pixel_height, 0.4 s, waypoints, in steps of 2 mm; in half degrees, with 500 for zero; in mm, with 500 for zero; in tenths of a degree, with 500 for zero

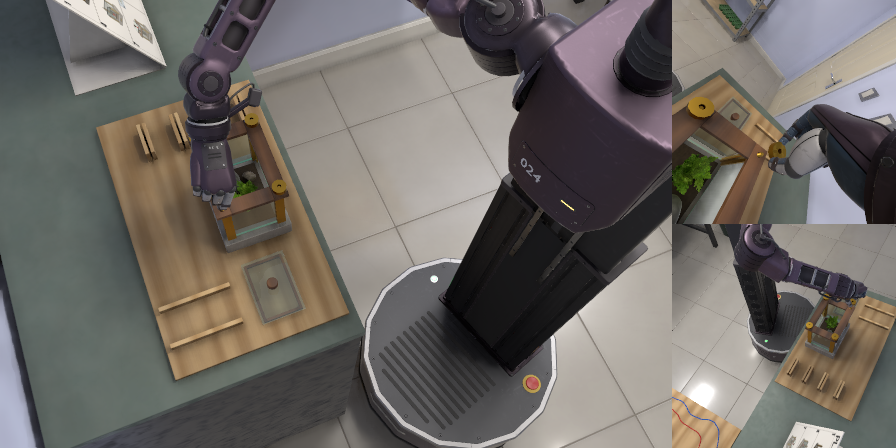R -161 996 501, -19 98 -6, 27 0 -96, 11, tips 12 22 105, 13 54 105, 6 38 53, -8 36 47, -18 35 43. Base. Camera 2066, 2 91 42, 100 -2 0

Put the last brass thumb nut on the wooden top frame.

R219200527500491500489t501509498i501491497m500500500r500500500l500500500 B500500500
